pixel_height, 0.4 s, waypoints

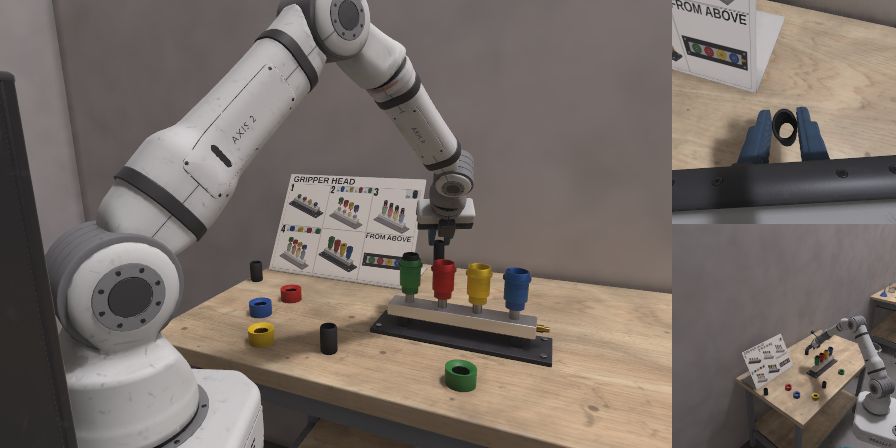R 225 268 969, 6 74 67, 100 -2 -7, 23. Camera 432, 0 23 97, 100 2 0

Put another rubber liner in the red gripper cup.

R444225224499484501498
